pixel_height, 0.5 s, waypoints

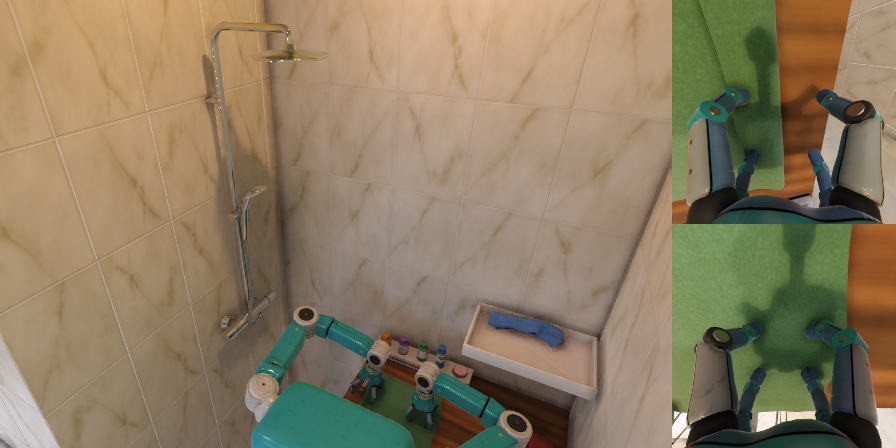R 301 1342 980, -1 100 1, 29 1 -96, 65, tips 0 -40 123, 39 0 123, 0 38 123, -41 0 123. L 109 1331 1090, -18 98 10, -95 -14 -28, 93, tips 0 53 123, 54 0 123, 0 -54 123, -52 0 123. Base. Camera 1357, 0 49 87, 100 0 0

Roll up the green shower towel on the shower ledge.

R422417013500500501503t500501500i504500500m500504501r502500500 L363387026501500502499t500500500i498500500m500501500r500500500
